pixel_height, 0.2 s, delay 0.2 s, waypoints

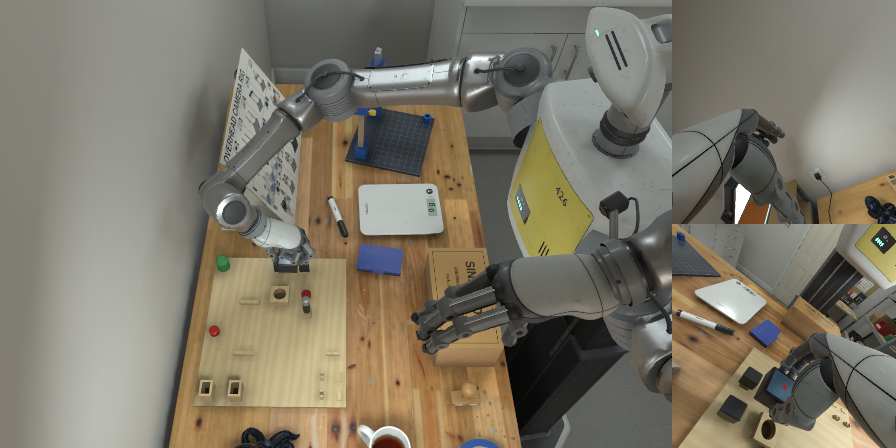R -113 1100 713, -1 100 0, 100 1 -3, 39, tips 14 22 134, 26 77 135, 7 77 135, -11 46 60. L 144 570 278, -48 87 -11, 86 49 15, 104, tips 9 10 133, 25 -112 135, 6 -113 135, -11 -113 131. Base. Camera 1229, 0 81 59, 100 0 0

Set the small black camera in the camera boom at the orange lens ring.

R320198193500507497485t502531491i498484496m499485494r500499501 L469325659500500499500
